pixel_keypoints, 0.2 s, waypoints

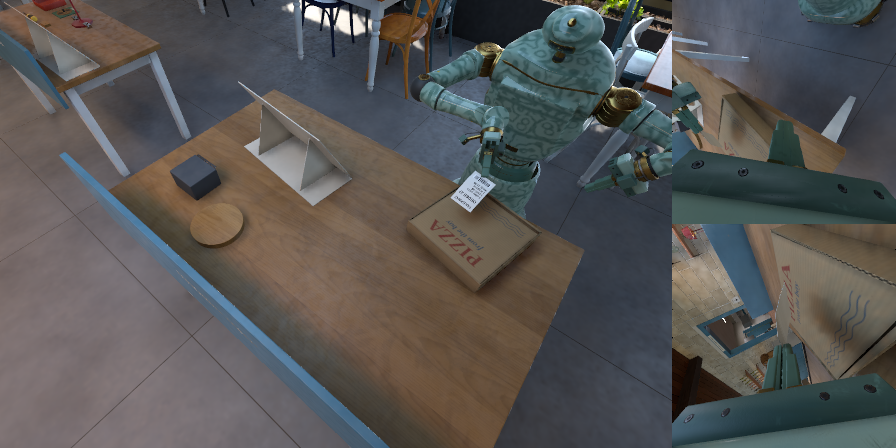R 461 -153 1070, -27 91 -30, 24 37 90, 0. L 776 -111 1054, -53 28 80, 63 76 14, 0. Base. Camera 924, 0 -60 -80

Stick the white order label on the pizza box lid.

R667388482661434478659441486 L799421500753448500750441500 B500500500
